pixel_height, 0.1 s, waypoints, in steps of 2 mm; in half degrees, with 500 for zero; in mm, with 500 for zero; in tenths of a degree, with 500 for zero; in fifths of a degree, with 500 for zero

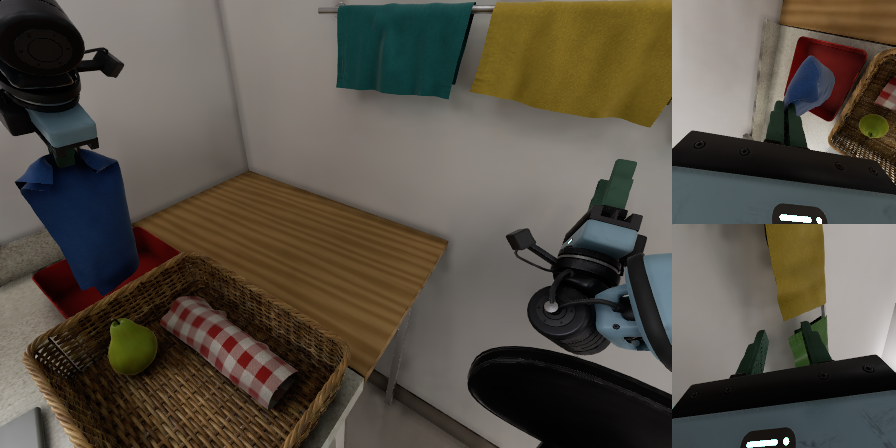R 386 187 375, 45 -61 65, -35 -79 -50, 45. L -401 168 415, -51 79 35, 65 62 -44, 3. Base. Head 10 35. Camera 1392, 0 57 82, 100 0 0

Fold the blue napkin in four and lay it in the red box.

R613179603499500501500 L085193580500500500497 B500500500 E500499
